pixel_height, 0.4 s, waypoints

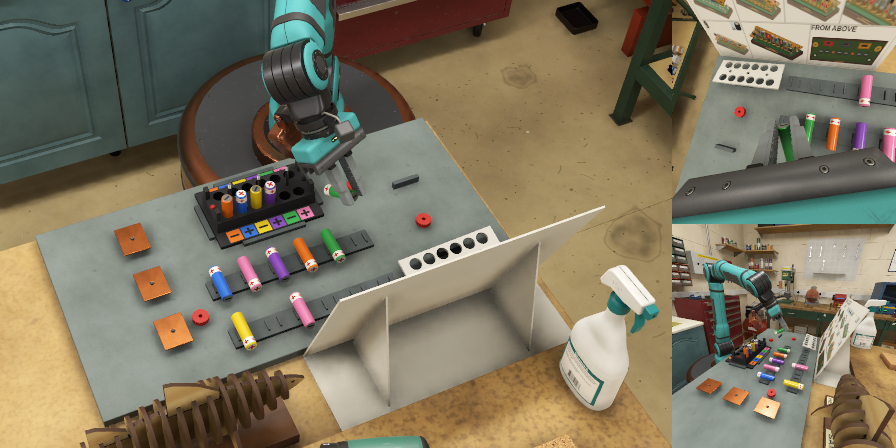R 86 1270 1123, 43 83 -34, -66 4 -75, 18. Base. Camera 1411, 4 77 64, 100 -5 0

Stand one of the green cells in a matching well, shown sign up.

R318162136477470473497 B500500500
